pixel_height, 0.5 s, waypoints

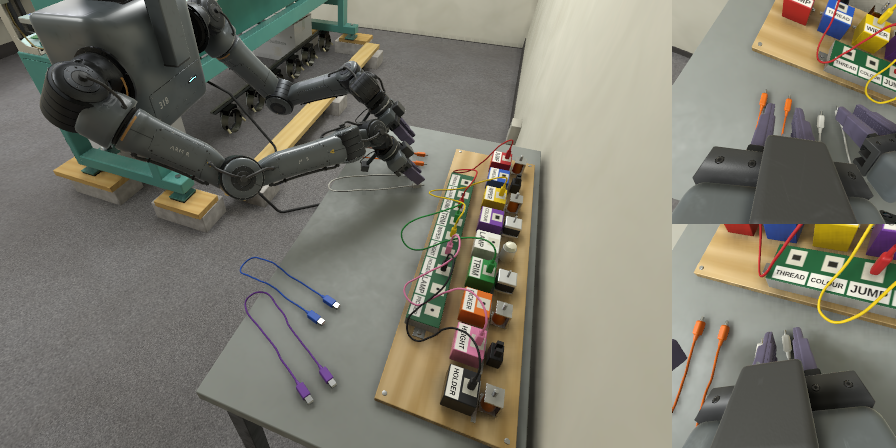R 235 691 918, 70 71 7, 10 0 -99, 27. L 225 647 1053, 69 71 -13, -19 0 -98, 27. Base. Camera 734, 0 69 72, 100 0 0

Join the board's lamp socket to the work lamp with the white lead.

R415182017 L408137087 B500500500
